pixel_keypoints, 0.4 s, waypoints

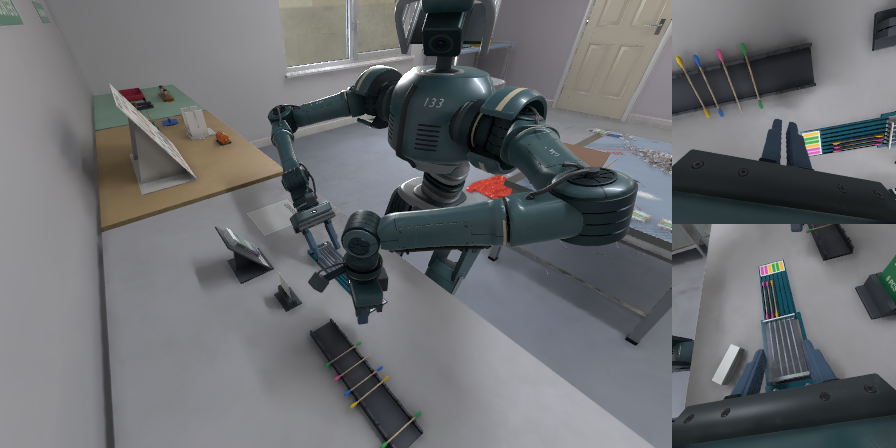R -24 69 810, 42 91 -4, -82 36 -45, 51. L 52 185 609, 4 81 59, -16 -57 80, 9. Base. Camera 558, -4 -81 -58

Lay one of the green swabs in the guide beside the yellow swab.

R470470503497524503478536507 L523589446517643454527663450 B500500500
